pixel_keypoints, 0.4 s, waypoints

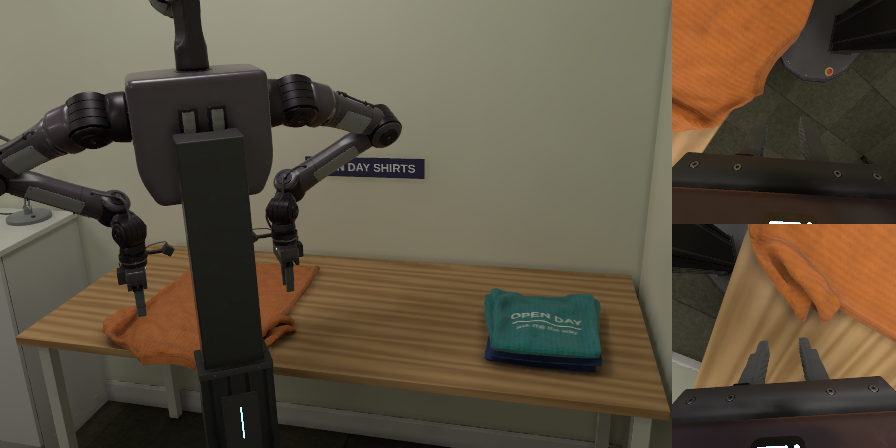R -129 161 1842, 5 94 33, -29 -31 91, 36. L -497 214 1743, 5 94 34, 29 31 -90, 36. Base. Camera 938, -5 -94 -33

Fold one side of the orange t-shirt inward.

R448526501454593500449582500 L299559501306630500306616501 B466419625
